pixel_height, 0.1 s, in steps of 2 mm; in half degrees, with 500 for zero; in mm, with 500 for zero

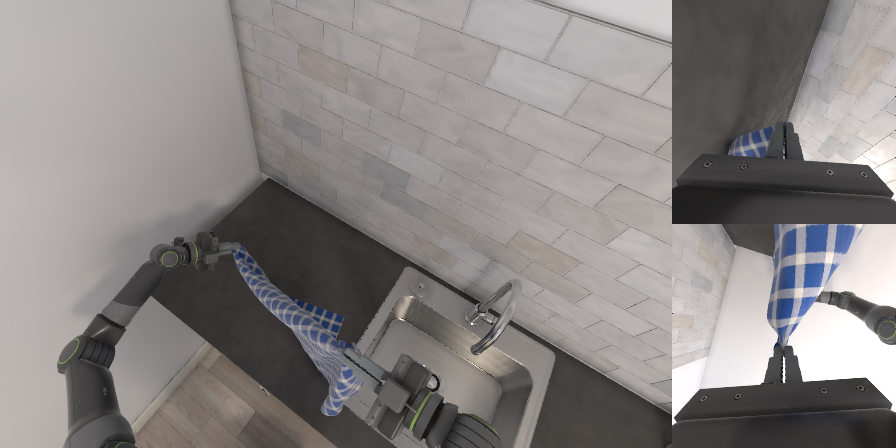R 59 604 138, -75 26 61, -50 37 -78, 3. L -263 961 551, 76 47 45, 21 -83 52, 2. Camera 1267, 5 83 56, 100 -6 0

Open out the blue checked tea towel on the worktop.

R350357332500500500502 L235246153500500500498
